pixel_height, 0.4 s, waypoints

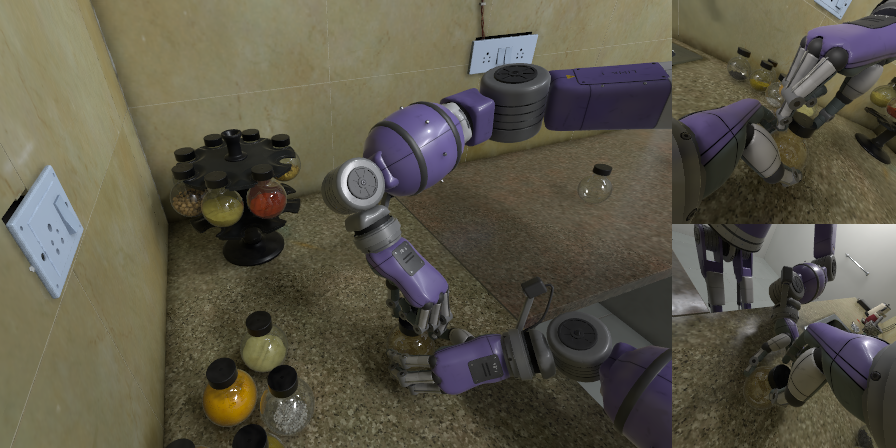R 101 435 377, 0 100 -1, 75 -1 -66, 30, tips 15 15 124, 15 77 125, 7 43 74, -10 40 66. L 102 492 379, -53 51 68, 79 0 61, 63, tips 17 -9 124, 21 -86 126, 4 -87 125, -12 -82 122. Camera 534, -2 56 83, 100 4 0

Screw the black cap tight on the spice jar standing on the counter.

R414319100501414501500t500500500i500500500m500500500r500500500 L412344042500500500485t499477497i499513499m500508499r501502500
